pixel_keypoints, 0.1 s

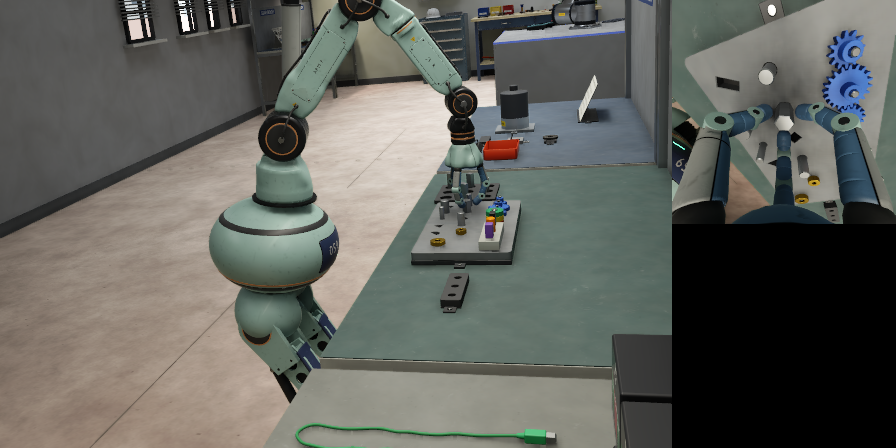R 331 -61 1917, 10 95 29, 44 22 -87, 31, tips 0 -24 146, 20 12 147, -20 12 146. Base. Camera 572, -11 -95 -29

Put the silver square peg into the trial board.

R626382499621449500635455497t500499500i500500500m500500501 B500500500
